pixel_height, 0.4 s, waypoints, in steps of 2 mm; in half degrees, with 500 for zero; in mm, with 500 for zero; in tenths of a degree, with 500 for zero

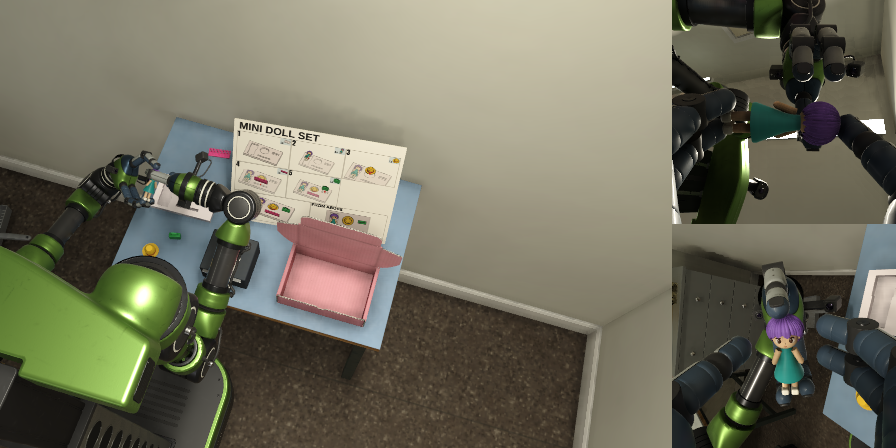R -313 1428 698, -66 57 49, 69 72 8, 44, tips 0 -31 146, 12 30 147, -12 30 147. L -346 1460 696, 68 -54 -50, 26 -45 85, 70, tips 0 44 145, 12 -40 147, -12 -46 147. Base. Camera 2477, 6 92 38, 100 -6 0

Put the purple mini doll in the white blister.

R156174518500500502501t500500500i500500500m500500500 L149182508500500500485t500494500i500501500m500510500 B500500500
